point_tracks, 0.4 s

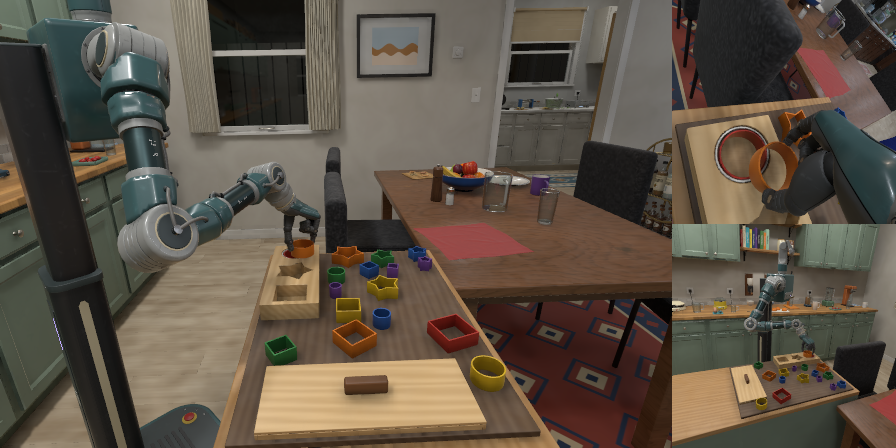R -91 50 1039, 3 94 33, 73 -25 64, 39, tips 15 10 124, 15 83 125, 6 45 63, -10 42 56, -22 42 51. Base. Camera 492, -2 -94 -34
0: (298.6, 198.5, 0.999)
1: (292.5, 244.5, 1.020)
2: (309.7, 238.4, 1.058)
3: (0.015, 0.010, 0.124)
4: (0.015, 0.083, 0.125)
5: (0.006, 0.045, 0.063)
6: (-0.010, 0.042, 0.056)
7: (-0.022, 0.042, 0.051)
base: (0.000, 0.000, 0.000)

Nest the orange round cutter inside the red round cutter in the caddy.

0: (291.1, 196.0, 1.032)
1: (287.5, 239.8, 1.058)
2: (300.0, 235.5, 1.086)
3: (0.016, 0.021, 0.124)
4: (0.016, 0.072, 0.125)
5: (0.006, 0.045, 0.062)
6: (-0.010, 0.043, 0.056)
7: (-0.021, 0.042, 0.051)
